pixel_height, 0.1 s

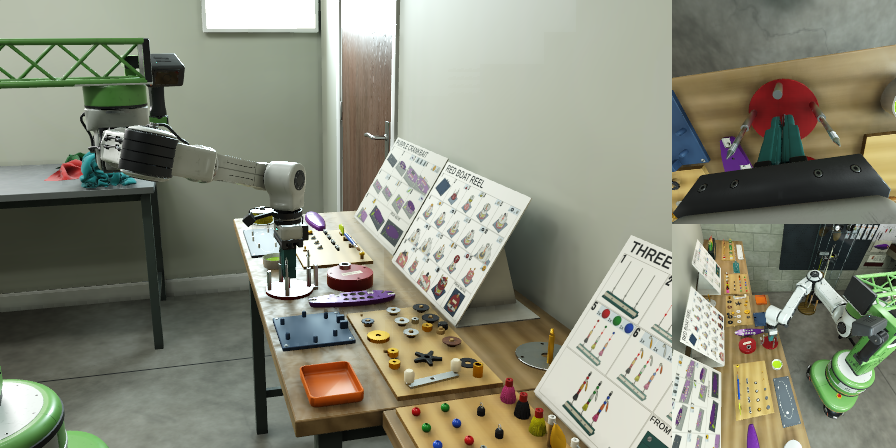R -114 516 1411, 0 100 0, -28 0 96, 5. Base. Camera 564, 0 27 96, 100 1 0

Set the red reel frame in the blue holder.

R288261072500500500495 B500500500
